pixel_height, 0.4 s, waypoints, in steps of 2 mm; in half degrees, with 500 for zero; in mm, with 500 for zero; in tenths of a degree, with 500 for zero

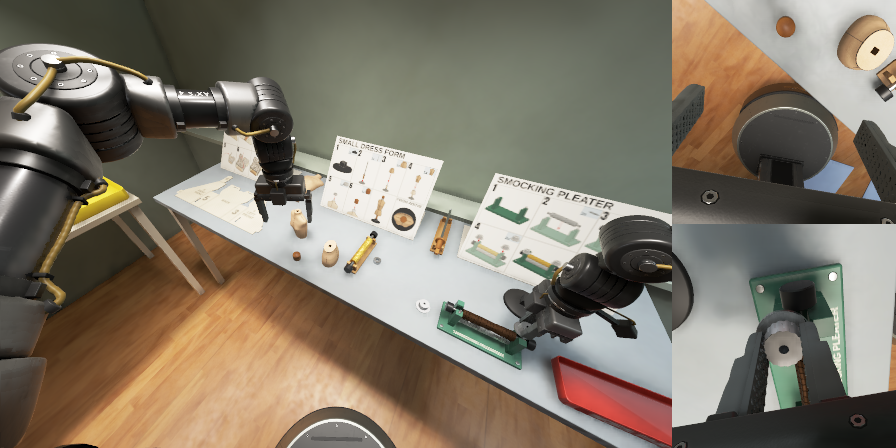R 454 545 214, 1 100 0, -45 1 -89, 24. L -133 410 454, 0 100 0, 100 0 -2, 110. Base. Camera 1399, 0 69 72, 100 0 0

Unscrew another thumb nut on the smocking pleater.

R527327427500401500476 L286216495 B500500500
